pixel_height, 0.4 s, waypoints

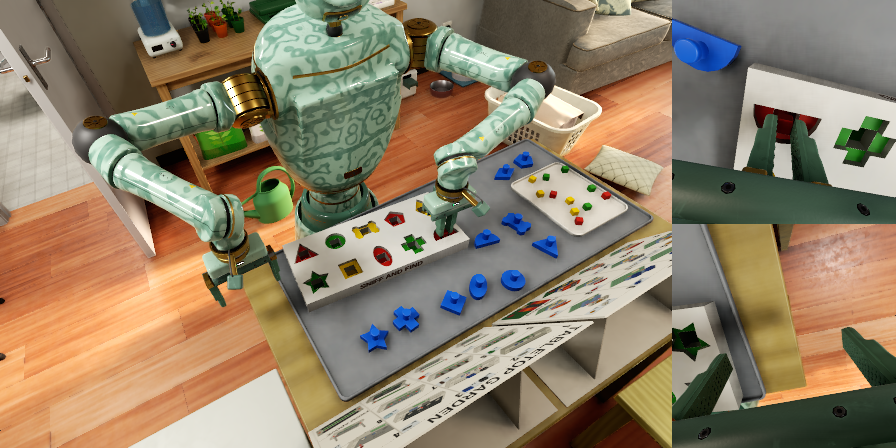R -241 668 460, 0 100 0, -88 0 -47, 110. L 200 739 650, 0 100 0, -92 0 -39, 16. Base. Camera 789, -7 73 68, 100 9 0

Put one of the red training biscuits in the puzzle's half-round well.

R248286122 L443230044500500500510
